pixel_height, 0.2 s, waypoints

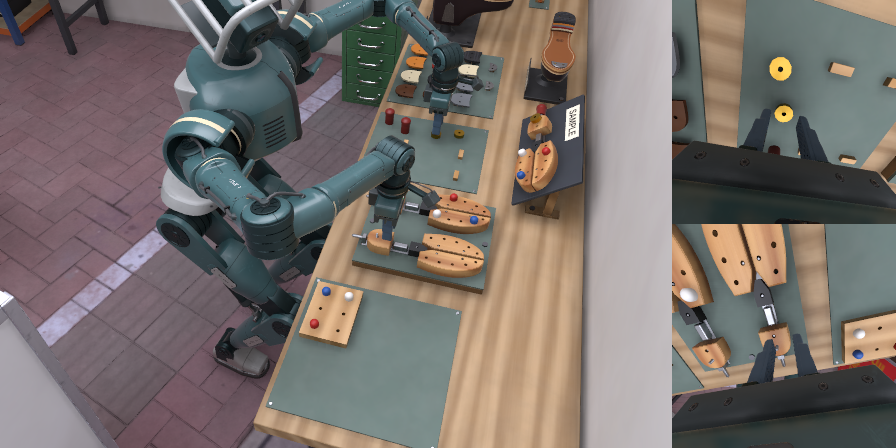R 108 958 854, 1 100 0, -29 0 -96, 26. L 269 1016 1281, 0 100 0, -28 0 -96, 37. Base. Camera 1058, 0 74 67, 100 1 0

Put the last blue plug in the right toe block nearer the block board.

R364244097500500501500 L437124042500500500500 B500500500
